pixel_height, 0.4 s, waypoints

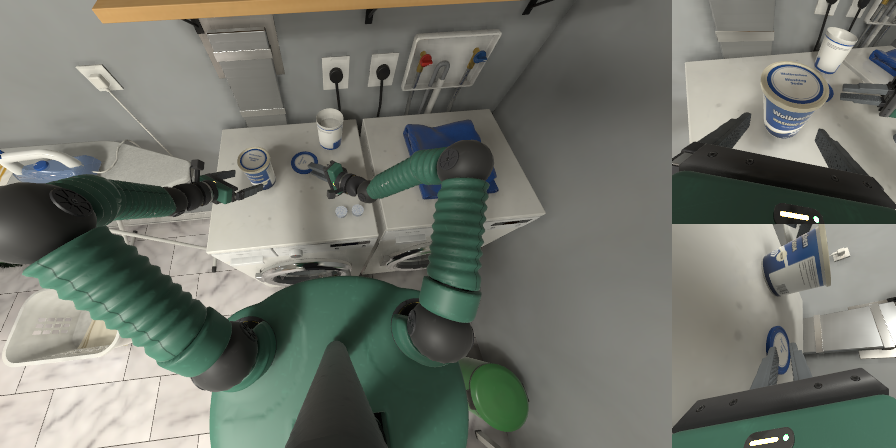R -86 691 534, -72 34 60, -26 -94 22, 21. L -315 653 455, 37 63 68, 88 0 -48, 110. Base. Camera 737, 0 91 41, 100 0 0

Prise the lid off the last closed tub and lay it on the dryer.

R291169094514486520504 L257176043500500500500 B500500500
